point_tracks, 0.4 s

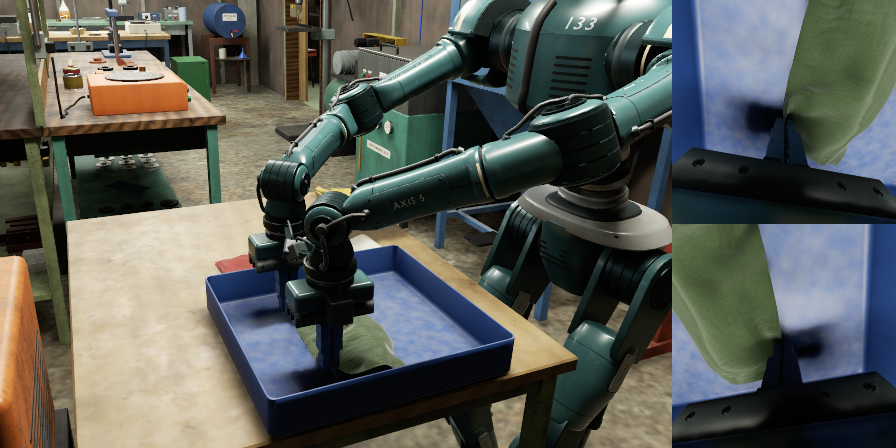R -80 128 997, -1 93 38, -92 14 -37, 2. L -10 188 851, -1 93 37, 93 -13 36, 2. Base. Camera 518, 2 -93 -37
0: (285.0, 234.0, 0.952)
1: (292.6, 300.2, 1.001)
2: (279.9, 302.7, 0.993)
10: (329.0, 280.7, 0.806)
11: (335.6, 355.9, 0.855)
12: (320.6, 359.2, 0.847)
base: (0.000, 0.000, 0.000)

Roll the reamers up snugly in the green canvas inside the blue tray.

0: (284.8, 237.5, 0.954)
1: (292.5, 303.3, 1.004)
2: (279.2, 306.0, 0.995)
10: (328.7, 285.5, 0.808)
11: (335.4, 360.3, 0.856)
12: (320.0, 363.7, 0.848)
